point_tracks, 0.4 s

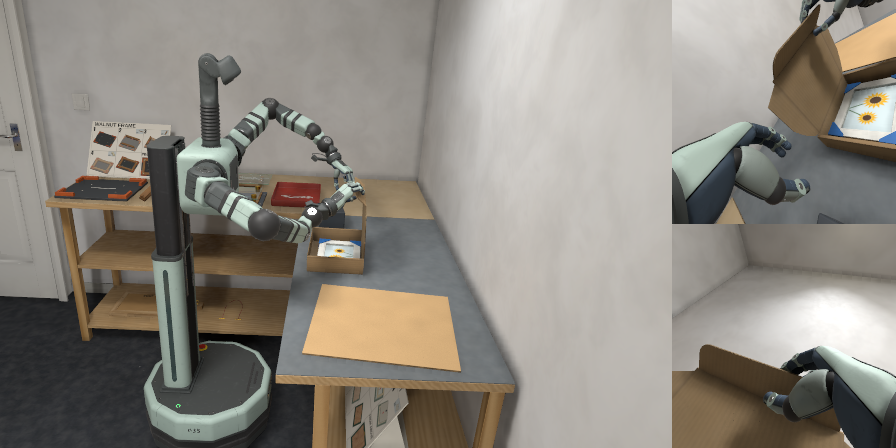R 72 -105 1748, 67 3 74, 43 -83 -36, 22, tips 14 25 104, 18 60 105, 5 58 105, -11 56 102. L 30 -147 2032, -1 98 19, -85 -11 52, 41, tips 13 -12 105, 20 -67 105, 6 -66 106, -9 -33 55. Base. Camera 831, 5 -92 -38
0: (332.4, 190.6, 1.659)
1: (352.7, 198.2, 1.755)
2: (357.9, 188.2, 1.741)
3: (0.014, 0.025, 0.104)
4: (0.018, 0.060, 0.105)
5: (0.005, 0.058, 0.105)
6: (-0.011, 0.056, 0.102)
10: (342.5, 157.9, 2.009)
11: (335.9, 186.7, 2.048)
12: (348.6, 187.8, 2.016)
13: (0.013, -0.012, 0.105)
14: (0.020, -0.067, 0.105)
15: (0.006, -0.066, 0.106)
16: (-0.009, -0.033, 0.055)
base: (0.000, 0.000, 0.000)

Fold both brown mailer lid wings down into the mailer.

0: (325.2, 186.2, 1.615)
1: (342.0, 199.2, 1.719)
2: (352.4, 185.1, 1.698)
3: (0.012, 0.012, 0.105)
4: (0.017, 0.067, 0.106)
5: (0.003, 0.067, 0.105)
6: (-0.011, 0.067, 0.102)
10: (352.2, 155.5, 2.016)
11: (342.4, 184.3, 2.021)
12: (356.9, 185.0, 2.001)
13: (0.013, -0.013, 0.105)
15: (0.006, -0.066, 0.105)
